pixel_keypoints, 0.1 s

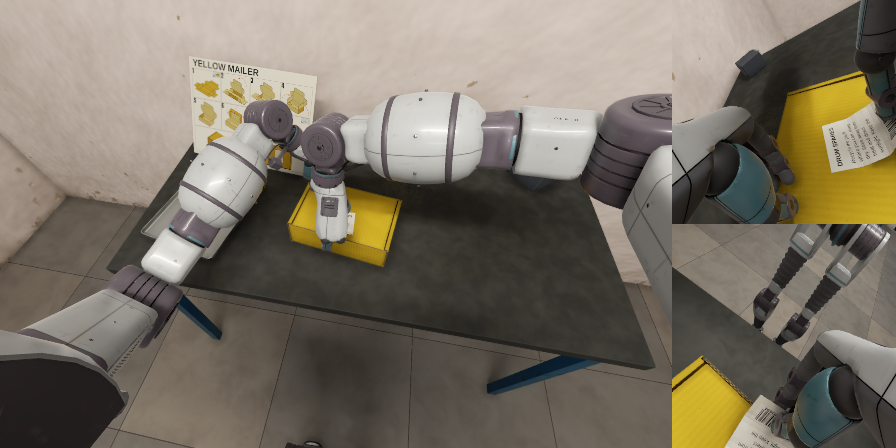R 1 21 741, 3 28 96, -12 95 -28, 0, tips 22 46 153, 30 63 155, 6 64 154. L -32 -99 850, -1 58 81, -98 16 -12, 12, tips 22 -42 153, 30 -74 155, 6 -75 155. Base. Head 11 54. Camera 1517, 0 -58 -81

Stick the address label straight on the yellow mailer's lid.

R499480504500505500499516498t502507498i500495498m500499500 L487399505481450504494446505t500500500i501496502m500498501 B500500500
